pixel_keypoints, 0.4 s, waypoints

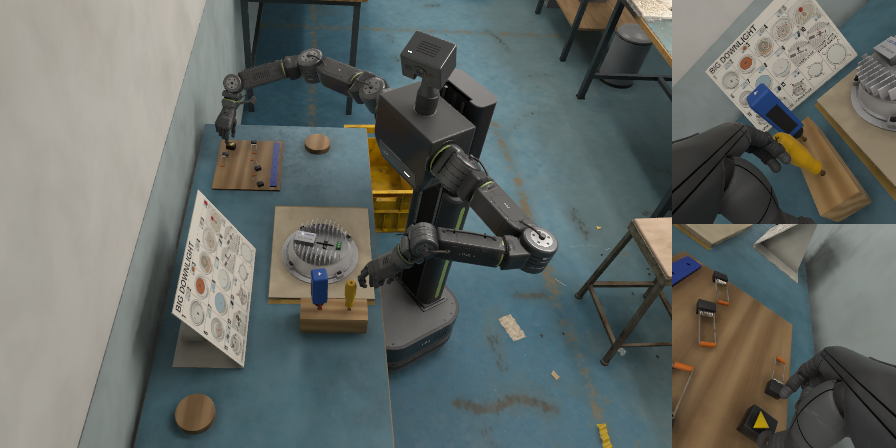R -393 -317 2123, -5 68 73, -30 69 -66, 22, tips 12 15 105, 12 64 106, 5 36 62, -8 34 55, -18 33 50. L 109 155 1524, -4 68 74, 99 -5 10, 53, tips 13 -7 104, 20 -72 105, 5 -72 105, -9 -34 55, -18 -32 50. Base. Camera 1410, 5 -68 -74

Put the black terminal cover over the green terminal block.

R391341510396375510393385510t500499500i500500500m500500499r500500500l500500500 L544542500554584500524586500t500501500i500500500m500500500r500500499l501500499 B500500500
